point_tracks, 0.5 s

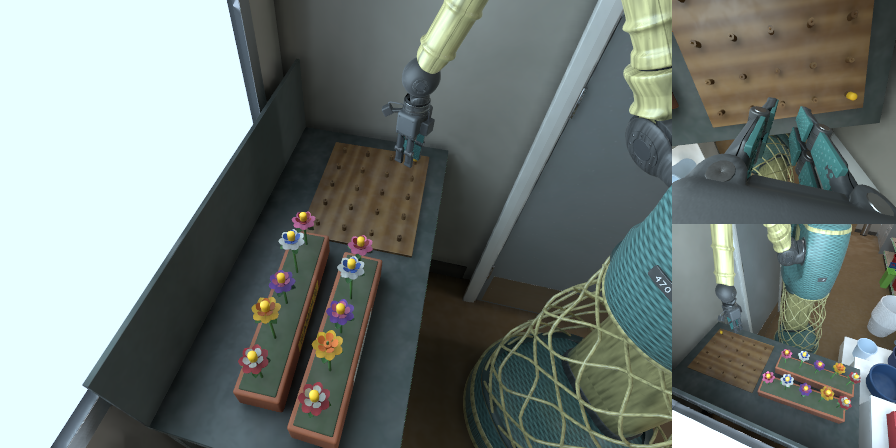R 196 -188 1101, 1 63 77, 64 -60 48, 27. Base. Camera 912, -2 -63 -78
0: (413.4, 116.7, 1.008)
1: (402.4, 158.2, 1.090)
2: (412.1, 149.3, 1.112)
base: (0.000, 0.000, 0.000)

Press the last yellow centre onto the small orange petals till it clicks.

0: (420.5, 108.7, 1.112)
1: (409.4, 146.7, 1.195)
2: (419.1, 139.2, 1.216)
